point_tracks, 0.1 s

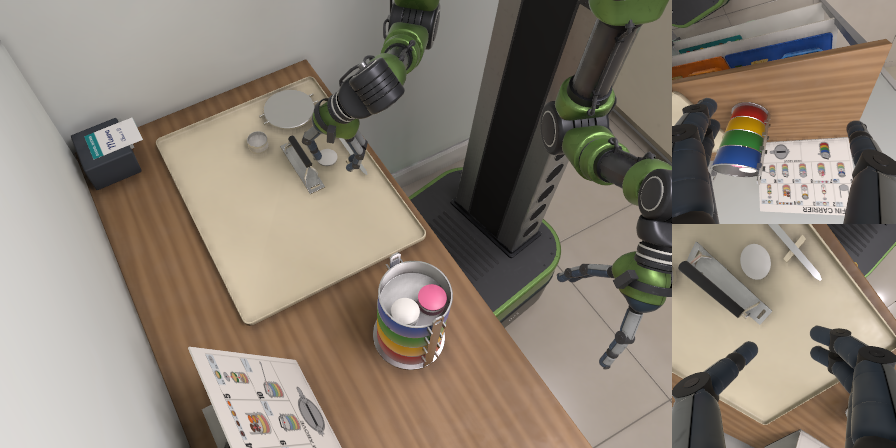R -3 -136 1277, -2 53 85, 97 21 -10, 53, tips 0 -36 145, 12 34 147, -12 35 147. L 402 147 994, -38 56 74, 19 83 -53, 126, tips 0 75 145, 12 -74 147, -12 -74 147. Base. Camera 1139, -4 -53 -85
0: (334.9, 117.5, 1.175)
1: (316.2, 153.2, 1.280)
2: (351.0, 160.2, 1.273)
3: (0.000, -0.036, 0.145)
4: (0.012, 0.034, 0.147)
5: (-0.012, 0.035, 0.147)
10: (643.1, 277.8, 0.906)
11: (606.6, 358.1, 0.956)
12: (569.4, 275.1, 1.033)
13: (0.000, 0.075, 0.145)
14: (0.012, -0.074, 0.147)
15: (-0.012, -0.074, 0.147)
base: (0.000, 0.000, 0.000)

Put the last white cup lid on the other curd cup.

0: (325.9, 108.5, 1.233)
1: (312.4, 141.4, 1.344)
2: (343.4, 152.0, 1.327)
10: (643.0, 277.7, 0.906)
11: (606.6, 358.1, 0.956)
12: (569.4, 275.1, 1.033)
